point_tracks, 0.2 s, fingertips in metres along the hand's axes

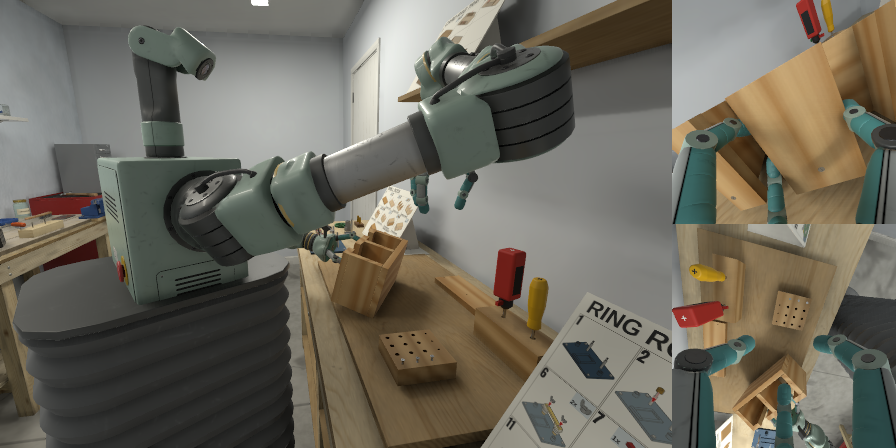R 187 -41 619, 1 98 22, -99 -2 12, 75, tips 0 -45 146, 39 23 147, -39 23 147. L 71 105 1019, 92 29 -27, -34 20 -92, 85, tips 0 73 145, 31 -28 146, -24 -29 144. Base. Camera 462, -1 -97 -22
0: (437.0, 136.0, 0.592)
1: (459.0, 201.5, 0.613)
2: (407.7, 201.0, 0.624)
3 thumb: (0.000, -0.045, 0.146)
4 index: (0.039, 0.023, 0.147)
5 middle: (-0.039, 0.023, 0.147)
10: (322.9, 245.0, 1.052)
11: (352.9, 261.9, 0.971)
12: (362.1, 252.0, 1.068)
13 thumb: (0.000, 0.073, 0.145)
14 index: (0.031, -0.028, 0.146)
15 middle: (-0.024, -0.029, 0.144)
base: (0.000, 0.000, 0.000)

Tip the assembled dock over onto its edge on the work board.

0: (437.4, 135.9, 0.591)
1: (459.5, 201.5, 0.612)
2: (408.1, 201.0, 0.624)
4 index: (0.039, 0.023, 0.146)
10: (318.4, 254.2, 1.064)
11: (349.5, 265.7, 0.986)
12: (357.4, 256.7, 1.069)
13 thumb: (0.000, 0.026, 0.143)
14 index: (0.029, 0.005, 0.139)
15 middle: (-0.024, 0.007, 0.137)
